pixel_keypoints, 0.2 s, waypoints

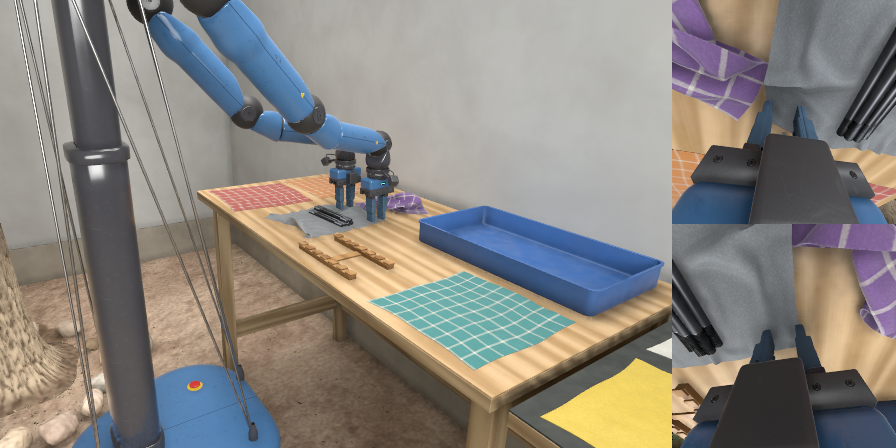R 123 -24 1509, -1 94 33, 80 -19 57, 32. L 29 -65 1622, -1 94 33, -80 19 -56, 31. Base. Camera 478, 1 -95 -32

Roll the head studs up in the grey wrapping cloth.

R540431500534489502544485498 L508417499503471502512468498 B500500500
